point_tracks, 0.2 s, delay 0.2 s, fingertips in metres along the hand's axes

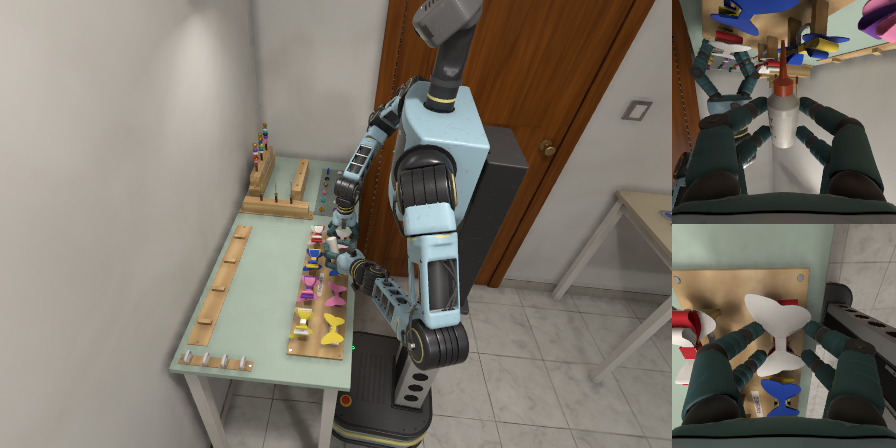R 26 53 1340, -4 76 65, 100 8 -3, 40, tips 18 -28 131, 19 28 131, -19 28 131, -19 -28 131. L -6 80 1150, -50 -32 80, -86 28 -42, 27, tips 19 21 131, 19 -22 131, -19 -22 131, -19 21 131. Base. Camera 963, 7 -76 -65
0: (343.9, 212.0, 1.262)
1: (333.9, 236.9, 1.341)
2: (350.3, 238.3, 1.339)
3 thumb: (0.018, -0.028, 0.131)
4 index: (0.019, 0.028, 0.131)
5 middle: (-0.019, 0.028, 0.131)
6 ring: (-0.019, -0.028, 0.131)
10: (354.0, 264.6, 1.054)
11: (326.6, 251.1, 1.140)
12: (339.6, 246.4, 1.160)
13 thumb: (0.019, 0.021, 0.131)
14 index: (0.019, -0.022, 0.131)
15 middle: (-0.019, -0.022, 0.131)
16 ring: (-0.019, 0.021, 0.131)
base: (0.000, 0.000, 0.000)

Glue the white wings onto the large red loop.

0: (343.9, 213.8, 1.265)
1: (335.8, 238.5, 1.345)
2: (348.1, 239.6, 1.344)
3 thumb: (0.018, -0.025, 0.131)
4 index: (0.018, 0.023, 0.130)
5 middle: (-0.020, 0.024, 0.130)
6 ring: (-0.020, -0.025, 0.131)
10: (354.0, 264.5, 1.054)
11: (328.6, 250.3, 1.143)
12: (337.6, 247.1, 1.157)
13 thumb: (0.019, 0.017, 0.130)
14 index: (0.022, -0.015, 0.129)
15 middle: (-0.018, -0.015, 0.129)
16 ring: (-0.019, 0.014, 0.129)
